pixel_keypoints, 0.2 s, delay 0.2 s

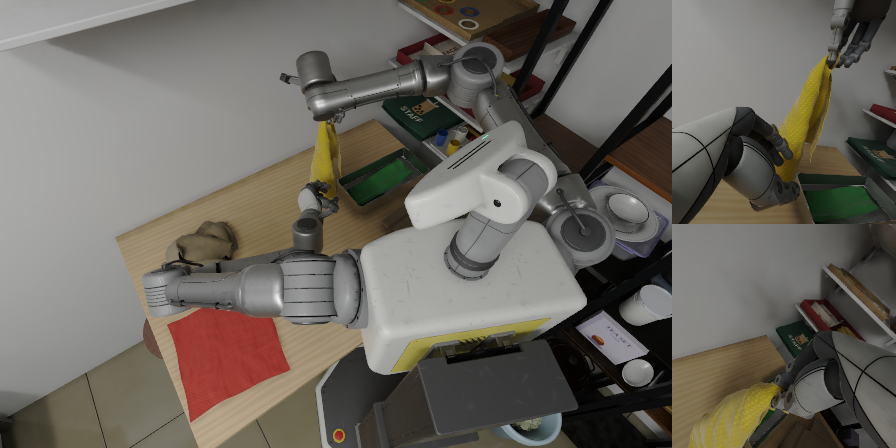R -16 -309 1019, -2 56 83, 46 -73 51, 0, tips 17 42 135, 25 54 136, 6 52 135, -11 51 131. L -18 -90 1067, 55 -16 82, 64 70 -30, 29, tips 15 -28 134, 25 -74 136, 7 -74 136, -12 -75 132. Base. Camera 1087, 2 -56 -83

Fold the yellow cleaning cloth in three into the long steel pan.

Rt502519493i497489496m500495498r500500500 L475468510503459508488444508t500500500m500500500r500500500 B500500500
